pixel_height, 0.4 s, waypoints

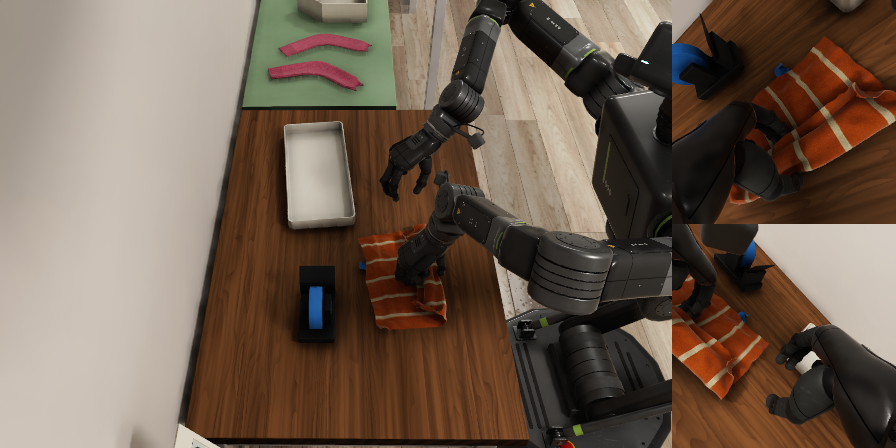R 139 988 1001, -8 99 -11, -92 -12 -37, 40, tips 15 20 124, 24 74 125, 6 75 125, -10 41 66, -22 39 60. L 169 1049 821, 30 95 2, 95 -30 8, 41, tips 15 -16 125, 24 -73 126, 7 -71 126, -10 -42 57, -22 -41 52. Base. Camera 1078, -1 74 68, 100 1 0

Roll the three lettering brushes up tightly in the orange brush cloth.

R416206091499518521500t500500500i500500500m500499500l500500499 L422271035502500470485t501491499i499506499m500505499r500500500l501501501 B500500500
